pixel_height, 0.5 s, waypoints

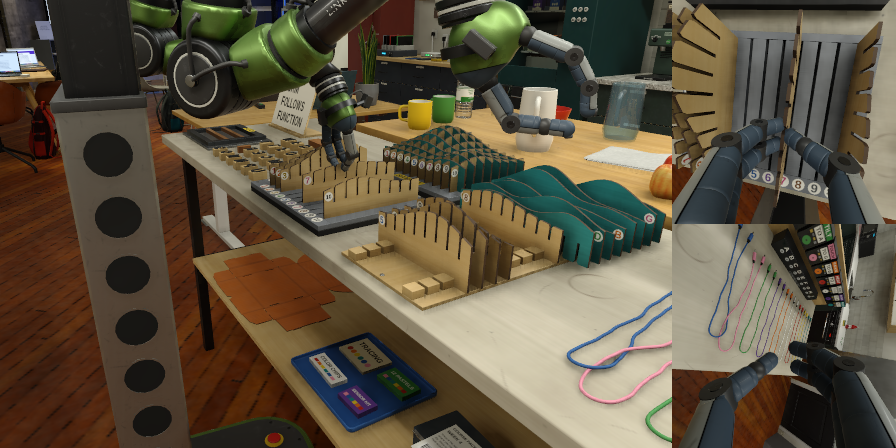R 244 94 552, 74 59 -32, 54 -81 -23, 12, tips 0 -15 145, 12 14 147, -12 14 147. L 13 281 1067, 9 96 27, 53 18 -83, 0, tips 0 7 144, 12 -8 146, -12 -8 146. Base. Camera 381, 0 36 93, 100 1 0

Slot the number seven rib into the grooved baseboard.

R572113286500500500501t500499500i500501500m500501500 L342169086502500495500t500476486i500521489m500521489 B499500500
